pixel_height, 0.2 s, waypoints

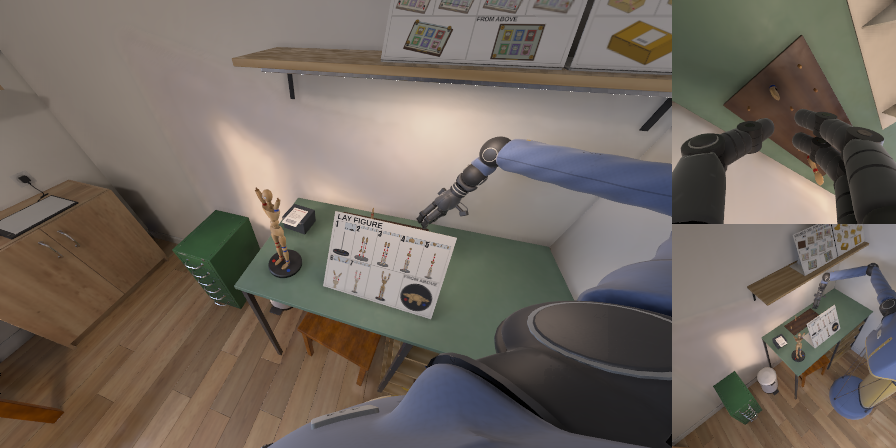R 385 657 697, -33 94 11, -83 -23 -51, 22, tips 0 -23 177, 15 22 178, -15 21 178. Base. Head -22 44. Camera 780, 0 69 72, 100 1 0

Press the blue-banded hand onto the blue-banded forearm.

R425224105500501500500t500500500i500500500m500499500 B500500500
